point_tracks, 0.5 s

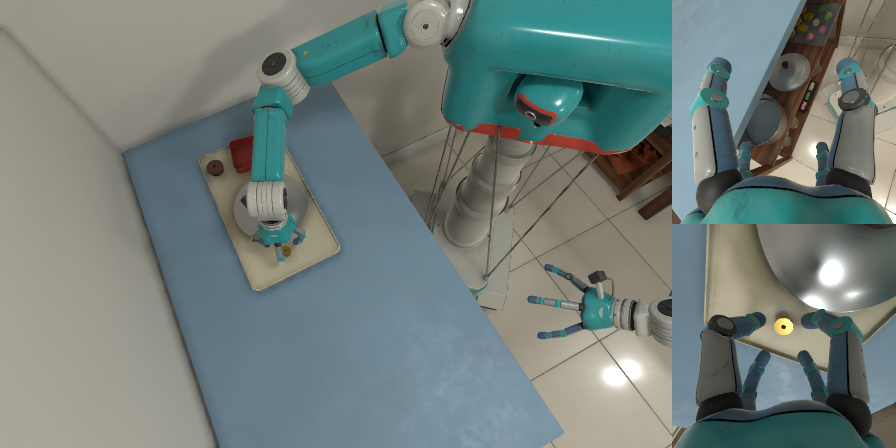R -131 45 983, 1 44 90, 100 -9 3, 54, tips 0 -35 123, 33 0 123, 0 33 123, -33 0 123. L 455 168 883, -68 -3 73, 15 -98 10, 126, tips 0 73 123, 73 0 123, 0 -73 123, -73 0 123. Base. Camera 965, -6 -42 -91
0: (273.2, 219.3, 0.875)
1: (265.1, 242.9, 0.982)
2: (296.0, 240.1, 0.984)
3: (0.000, -0.035, 0.123)
4: (0.033, 0.000, 0.123)
5: (0.000, 0.033, 0.123)
6: (-0.033, 0.000, 0.123)
10: (610.7, 311.1, 0.796)
11: (548.9, 266.9, 0.890)
12: (542.0, 334.6, 0.876)
13: (0.000, 0.073, 0.123)
14: (0.073, 0.000, 0.123)
15: (0.000, -0.073, 0.123)
16: (-0.073, 0.000, 0.123)
base: (0.000, 0.000, 0.000)

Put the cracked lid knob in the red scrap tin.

0: (270.7, 179.7, 0.883)
1: (252.8, 205.5, 0.985)
2: (292.3, 211.7, 0.988)
3: (0.000, -0.045, 0.123)
4: (0.044, 0.000, 0.123)
5: (0.000, 0.045, 0.123)
6: (-0.044, 0.000, 0.123)
10: (610.7, 311.1, 0.796)
11: (548.8, 266.9, 0.890)
12: (542.0, 334.6, 0.876)
